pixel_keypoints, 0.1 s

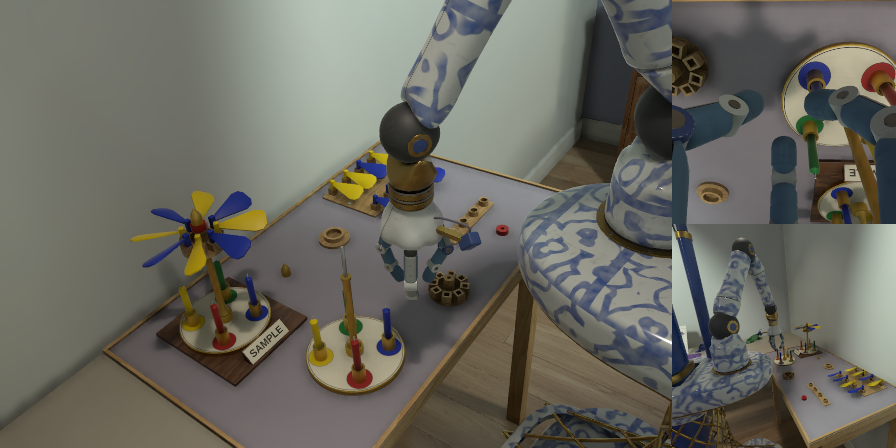R 115 82 920, 10 78 62, -93 30 -23, 31, tips 0 -23 147, 20 12 146, -20 12 147. Base. Camera 761, -10 -80 -59

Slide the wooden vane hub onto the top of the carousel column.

R584471571602556563570572562i500500500m500500500 B500500500
